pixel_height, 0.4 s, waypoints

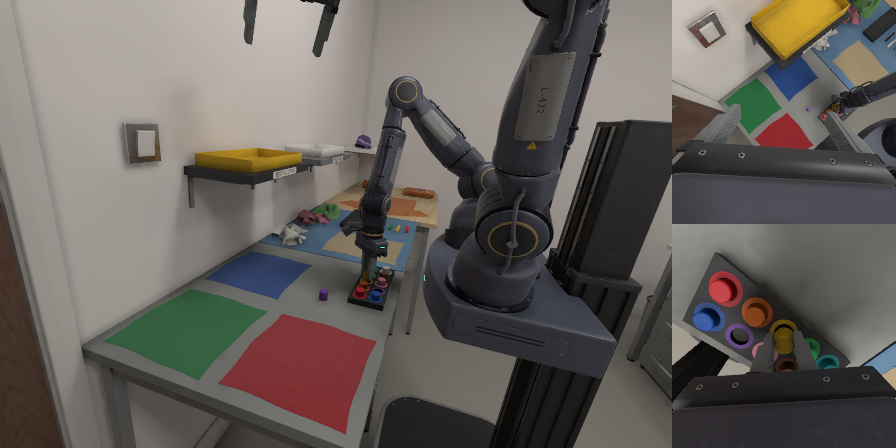R 134 432 878, 0 100 0, -45 0 90, 24. L -97 -125 595, -26 82 51, 89 0 46, 110. Base. Camera 480, 3 31 95, 100 -8 0

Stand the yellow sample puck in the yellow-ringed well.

R366274039500500500495 L284040606 B500500500
